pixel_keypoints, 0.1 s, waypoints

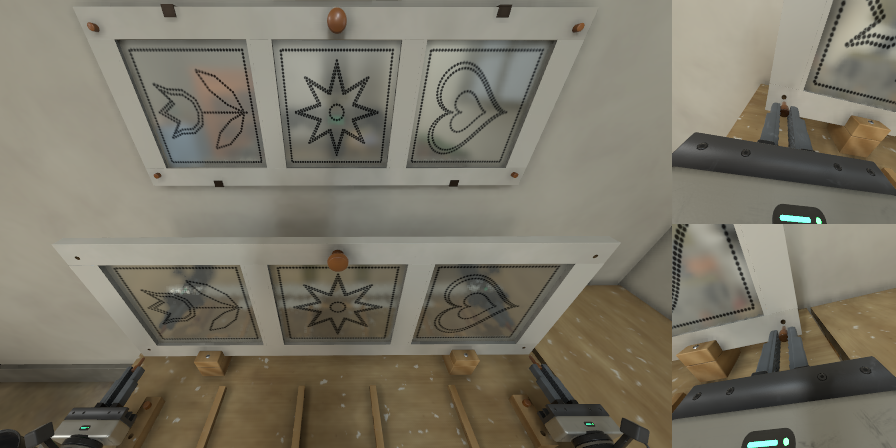R 492 354 539, 0 -53 85, 100 0 0, 12. L -484 357 535, -1 -53 85, 100 -1 0, 12. Base. Head 0 32. Camera 1380, 0 -85 -52

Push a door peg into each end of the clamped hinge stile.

R751817498698717498707717498 L251823498301721499293721499 B500500500 E500503
